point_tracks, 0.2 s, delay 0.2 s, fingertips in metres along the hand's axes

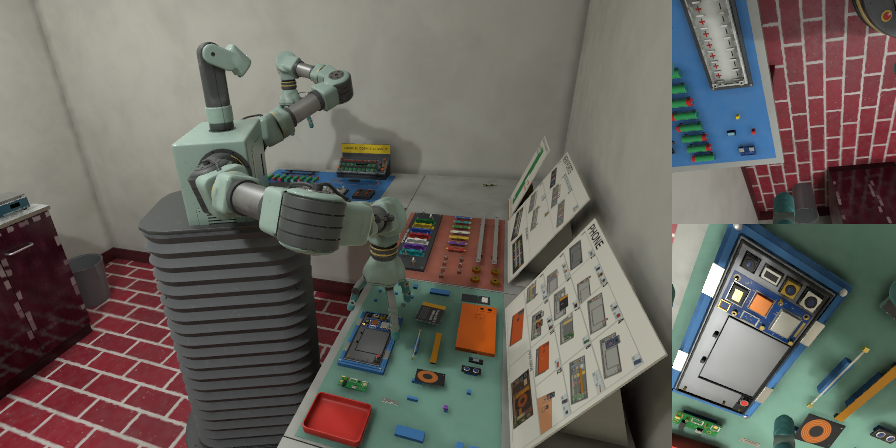R 113 202 956, 6 91 42, 94 9 -33, 142, tips 0 -82 147, 69 40 147, -70 41 147. L -171 -383 1646, 6 91 42, 4 41 -91, 142, tips 0 82 147, 71 -41 147, -71 -41 147. Base. Camera 1450, -6 -91 -42
0: (383.1, 265.6, 0.906)
1: (350.2, 304.8, 0.983)
2: (418.7, 316.1, 0.930)
3 thumb: (0.000, -0.082, 0.147)
4 index: (0.069, 0.040, 0.147)
5 middle: (-0.070, 0.041, 0.147)
10: (289.1, 95.8, 1.596)
11: (291.2, 131.3, 1.572)
12: (293.2, 123.1, 1.720)
13 thumb: (0.000, 0.082, 0.147)
14 index: (0.071, -0.041, 0.147)
15 middle: (-0.071, -0.041, 0.147)
base: (0.000, 0.000, 0.000)

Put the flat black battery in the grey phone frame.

0: (389.0, 264.1, 0.911)
1: (361.2, 301.8, 0.992)
2: (419.4, 315.9, 0.930)
3 thumb: (0.000, -0.068, 0.146)
4 index: (0.060, 0.035, 0.147)
5 middle: (-0.060, 0.035, 0.147)
10: (289.1, 95.9, 1.596)
11: (291.2, 131.3, 1.572)
12: (293.2, 123.1, 1.720)
